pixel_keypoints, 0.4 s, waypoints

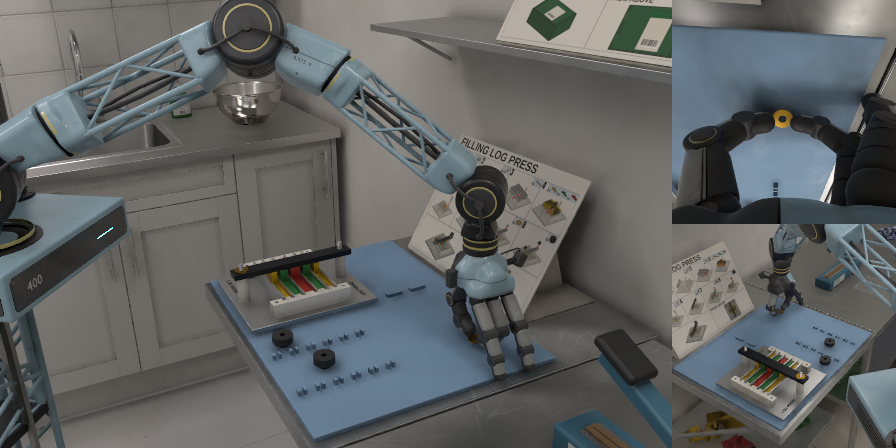R 255 208 1244, 4 93 37, 41 32 -85, 18, tips 0 -23 158, 30 106 170, 0 18 160, -30 107 170. Camera 1489, -4 -93 -37

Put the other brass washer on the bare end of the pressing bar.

R634538496629624492636632502t500503499i500494504m500496498r500494503
